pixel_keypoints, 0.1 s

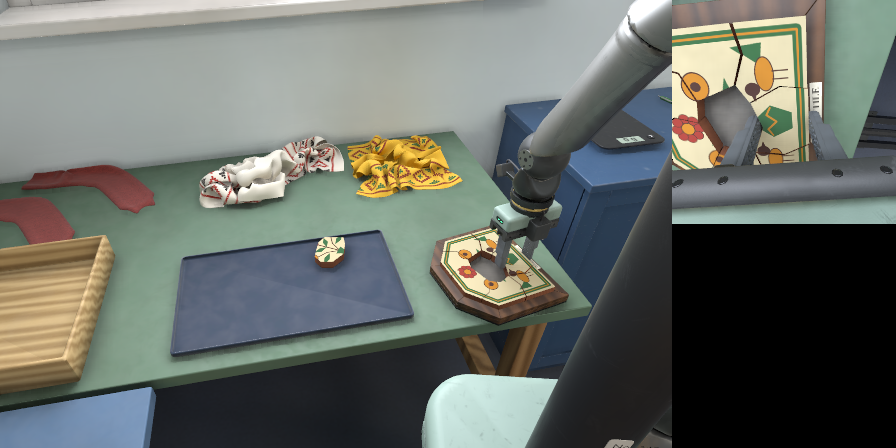R 339 63 877, 3 77 63, 94 -24 25, 49. Base. Camera 650, -3 -77 -63

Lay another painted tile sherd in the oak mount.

R690472500657556498694539502
